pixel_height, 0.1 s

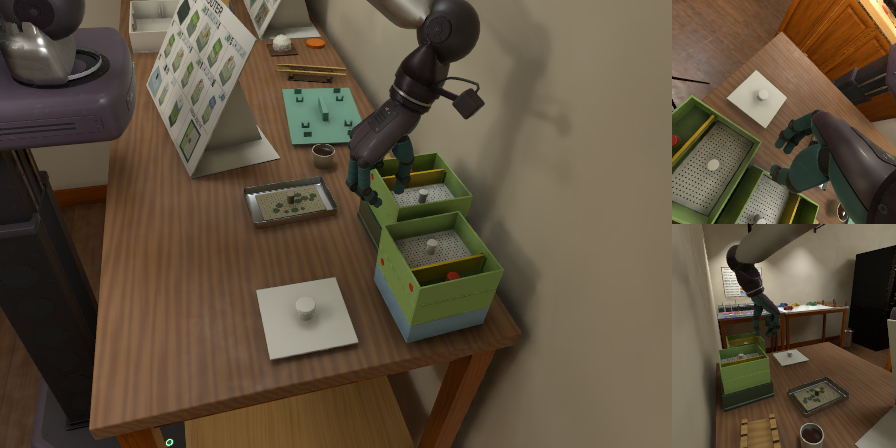R 102 458 589, 24 97 9, -91 25 -32, 23, tips 15 28 124, 24 66 125, 7 66 125, -10 40 66, -22 39 59. Base. Camera 625, 4 67 74, 100 -6 0

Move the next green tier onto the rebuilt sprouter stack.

R395222161499501501501t500500500i500500500m500500500r500500500l500500500 B500500500
